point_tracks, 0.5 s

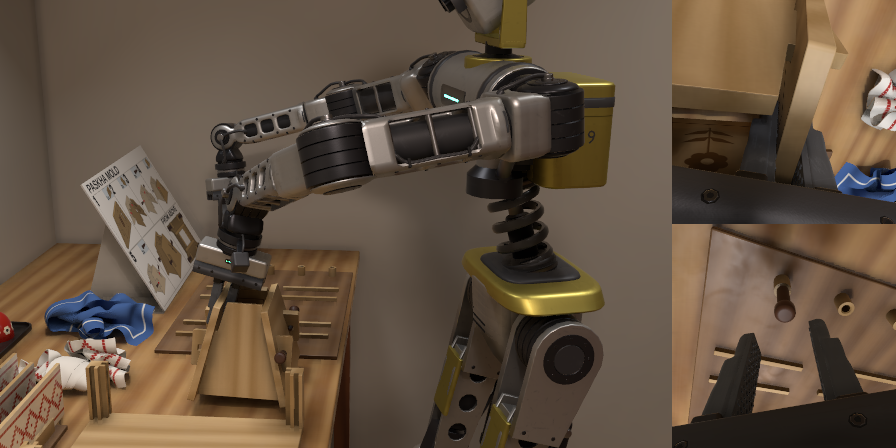R -221 13 1905, 10 99 10, 89 -13 44, 37. L -188 150 1361, -27 92 29, -96 -28 0, 11. Base. Camera 1388, 0 -96 -27
0: (230.8, 175.6, 1.892)
1: (224.6, 230.6, 1.892)
2: (248.4, 227.2, 1.917)
10: (235.1, 248.5, 1.326)
11: (208.3, 314.1, 1.361)
12: (226.8, 319.5, 1.361)
base: (0.000, 0.000, 0.000)

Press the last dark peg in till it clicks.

0: (233.0, 187.3, 1.899)
1: (226.0, 242.0, 1.899)
2: (249.7, 238.8, 1.925)
10: (235.0, 247.3, 1.326)
11: (211.9, 314.1, 1.360)
12: (223.9, 317.5, 1.360)
